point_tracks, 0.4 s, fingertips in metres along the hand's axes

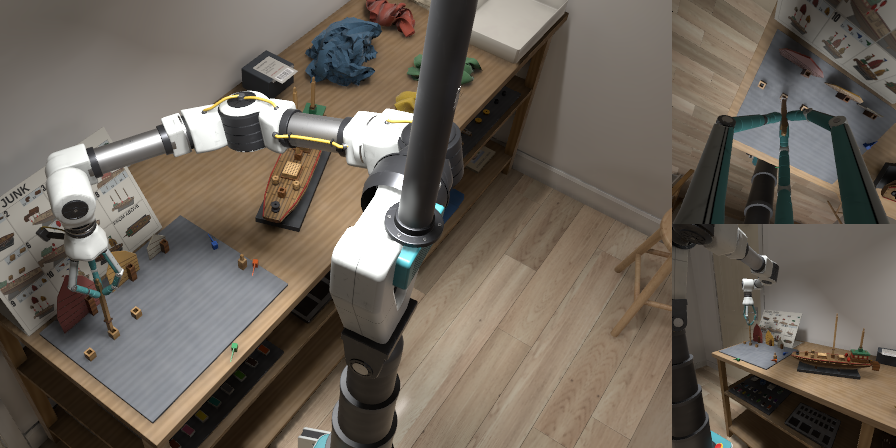R -497 140 1615, -5 65 76, 59 -59 55, 7, tips 0 -10 199, 10 5 199, -7 4 200. Base. Camera 1524, 5 -65 -76
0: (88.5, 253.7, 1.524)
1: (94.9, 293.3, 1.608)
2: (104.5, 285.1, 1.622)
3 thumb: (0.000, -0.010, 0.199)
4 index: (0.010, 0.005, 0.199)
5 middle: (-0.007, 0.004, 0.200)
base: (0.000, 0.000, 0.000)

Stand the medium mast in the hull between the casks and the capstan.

0: (112.8, 214.0, 1.512)
1: (119.7, 254.8, 1.598)
2: (126.4, 248.7, 1.609)
3 thumb: (0.000, -0.007, 0.198)
4 index: (0.003, 0.002, 0.197)
5 middle: (0.001, 0.002, 0.197)
